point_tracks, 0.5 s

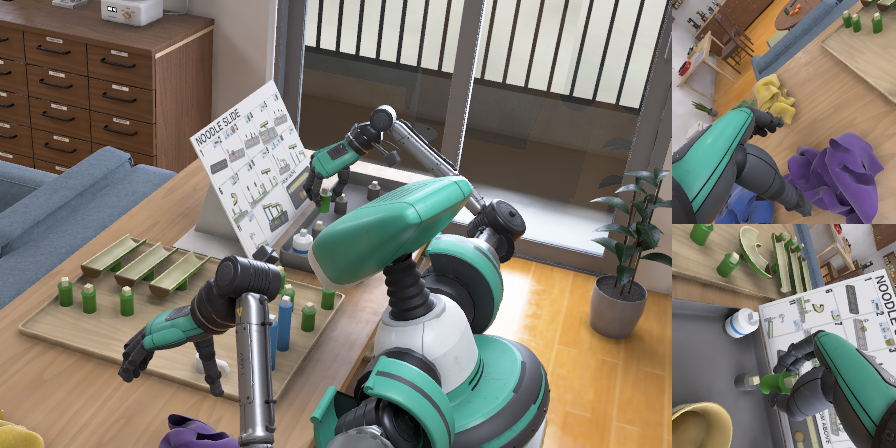R -27 -56 1930, -19 73 66, -90 13 -41, 20, tips 16 26 124, 24 61 125, 6 60 126, -10 42 56, -22 42 51. L -216 208 1204, -8 88 47, 94 23 -25, 96, tips 15 12 123, 21 -106 124, 4 -106 125, -13 -107 122, -28 -104 102. Base. Camera 975, 9 -88 -47
0: (333.2, 154.6, 1.850)
1: (330.8, 196.1, 1.938)
2: (314.4, 198.4, 1.922)
3: (0.016, 0.026, 0.124)
4: (0.024, 0.061, 0.125)
5: (0.006, 0.060, 0.126)
6: (-0.010, 0.042, 0.056)
7: (-0.022, 0.042, 0.051)
10: (176.6, 302.1, 1.147)
11: (215.1, 387.3, 1.189)
12: (139.0, 364.2, 1.219)
13: (0.015, 0.012, 0.123)
14: (0.021, -0.106, 0.124)
15: (0.004, -0.106, 0.125)
16: (-0.013, -0.107, 0.122)
17: (-0.028, -0.104, 0.102)
base: (0.000, 0.000, 0.000)

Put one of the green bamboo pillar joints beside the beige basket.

0: (328.5, 171.0, 1.866)
1: (323.2, 212.6, 1.949)
2: (313.0, 214.1, 1.938)
3: (0.017, 0.045, 0.119)
4: (0.022, 0.052, 0.123)
5: (0.006, 0.050, 0.122)
6: (-0.011, 0.042, 0.056)
10: (176.5, 302.2, 1.147)
11: (215.0, 387.4, 1.189)
12: (138.9, 364.3, 1.219)
